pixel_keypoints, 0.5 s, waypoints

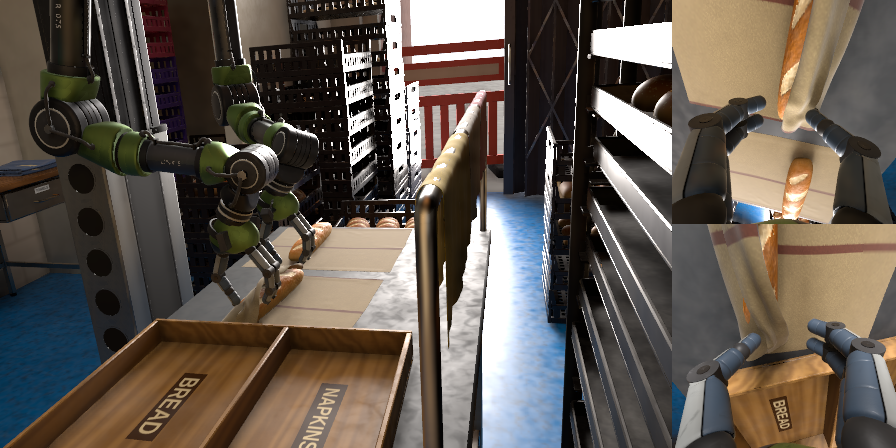R -153 128 1025, 24 94 24, 93 -15 -33, 51, tips 0 -35 146, 12 34 147, -12 33 147. L -95 69 1205, 23 94 24, -93 15 33, 45, tips 0 33 146, 12 -28 147, -12 -30 147. Base. Camera 470, -8 -95 -29

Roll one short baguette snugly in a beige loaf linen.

R420509486419607487458599483t500495500i500504500m500505500 L462465487461550489495541484t500506499i500490500m500492499 B500500500
